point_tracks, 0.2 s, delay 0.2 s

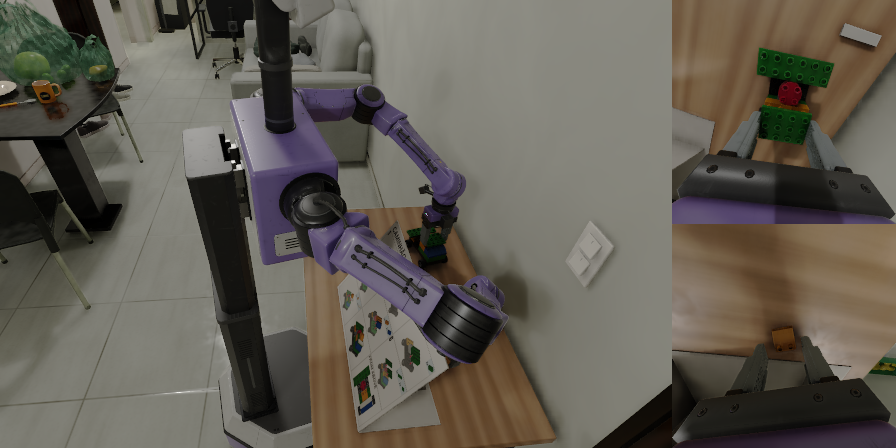R 283 327 989, -20 79 58, 44 60 -67, 48. L 310 43 1236, -3 75 66, 95 -19 26, 63. Base. Camera 934, 3 -75 -66
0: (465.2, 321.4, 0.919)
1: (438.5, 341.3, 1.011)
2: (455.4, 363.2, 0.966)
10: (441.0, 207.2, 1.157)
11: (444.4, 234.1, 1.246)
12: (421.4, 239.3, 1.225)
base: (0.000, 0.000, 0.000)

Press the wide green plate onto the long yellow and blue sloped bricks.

0: (465.2, 321.4, 0.919)
1: (438.4, 341.3, 1.011)
2: (455.4, 363.2, 0.966)
10: (440.7, 208.5, 1.160)
11: (442.5, 235.6, 1.248)
12: (422.9, 240.0, 1.230)
base: (0.000, 0.000, 0.001)
